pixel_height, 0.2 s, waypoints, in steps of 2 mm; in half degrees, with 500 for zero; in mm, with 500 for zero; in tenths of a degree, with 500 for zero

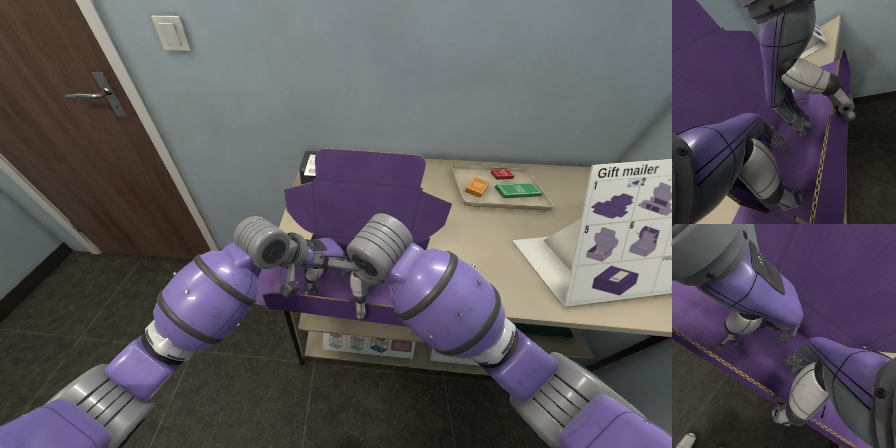R 48 499 259, -5 93 -36, 13 36 92, 67, tips 11 21 124, 21 105 125, 3 101 128, -12 107 122. L -16 511 325, 4 100 3, -83 5 -56, 37, tips 16 -10 124, 21 -83 127, 5 -40 64, -10 -38 59. Base. Camera 1358, 0 72 70, 100 0 0

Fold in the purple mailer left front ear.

R358307425495500501499t501502500i501501500m499502501r500499500 L317276431504512493499t499500500i500501500m500500500r500500500 B500500500
